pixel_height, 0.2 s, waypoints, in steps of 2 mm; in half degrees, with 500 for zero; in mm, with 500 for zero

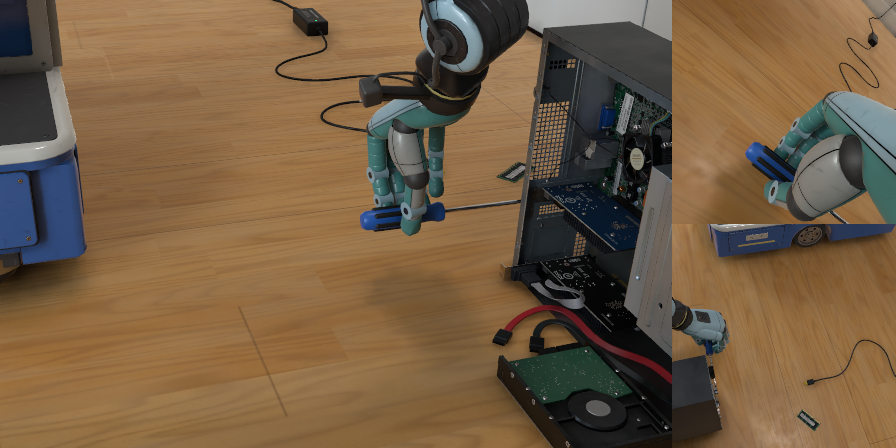R 86 479 917, 8 99 -8, -38 11 92, 19, tips 18 38 148, 25 75 149, 4 74 149, -15 71 144, -33 71 130. Camera 573, 1 47 88, 100 -3 0

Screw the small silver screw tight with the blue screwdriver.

R401212048474500492485t498513496i500493498m500494498r500498500l500500500
